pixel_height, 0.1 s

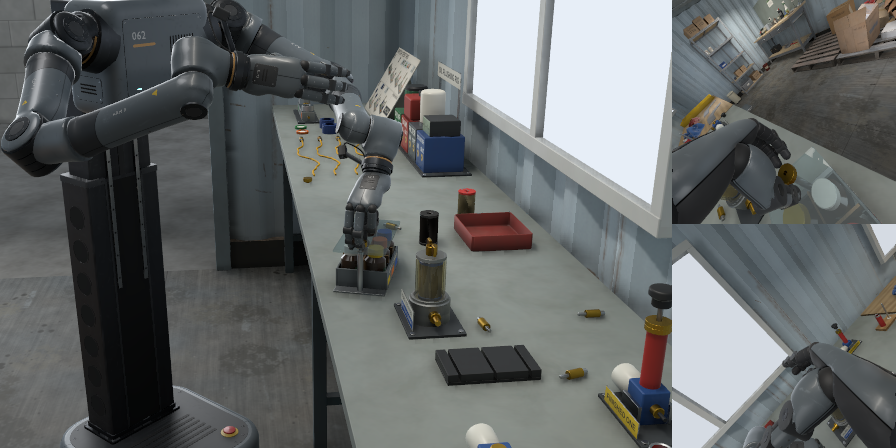R -38 219 1435, 55 22 81, 82 7 -57, 96, tips 17 -13 122, 29 106 123, 6 107 125, -18 107 121. L 48 572 1556, 0 100 1, 32 -1 95, 36, tips 17 -20 124, 26 -73 124, 6 -71 124, -13 -41 62. Base. Camera 692, 0 33 94, 100 0 0

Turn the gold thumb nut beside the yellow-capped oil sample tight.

R313074473 L358238120499453500497t500497500i500501501m500500500r500500504 B500500500
